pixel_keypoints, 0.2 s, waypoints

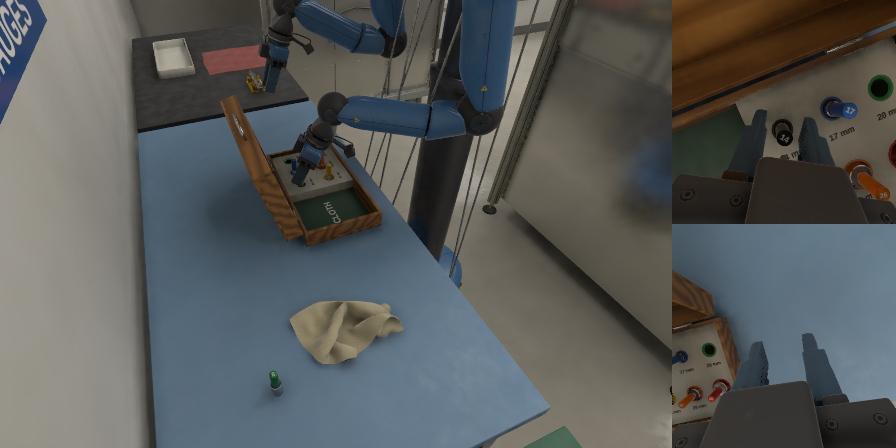R -198 -411 1134, -31 75 58, -30 -66 69, 36. L -98 -130 1036, -41 60 68, 18 -68 71, 36. Base. Camera 691, -1 -72 -69

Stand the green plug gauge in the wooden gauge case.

R435231497 L480364482 B500500500
